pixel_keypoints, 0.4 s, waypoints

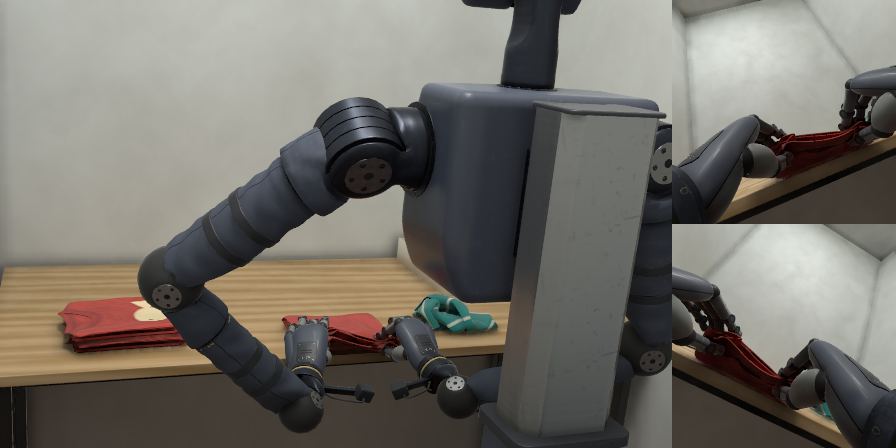R 86 220 1523, -51 18 84, -6 -98 17, 3, tips 15 34 125, 20 52 126, 4 51 126, -13 48 122, -28 49 109. L -23 222 1486, 13 16 98, 7 98 -17, 13, tips 18 -48 123, 20 -92 128, 4 -60 128, -13 -71 122, -28 -75 109. Base. Camera 610, 7 -97 -24

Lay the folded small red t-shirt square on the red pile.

R581652502545670501544657501t502520493i500487495m501494497r500499500l500500500 L476662502487677502486660501t498491496i500498500m501512495r500499500l500501500 B500500500
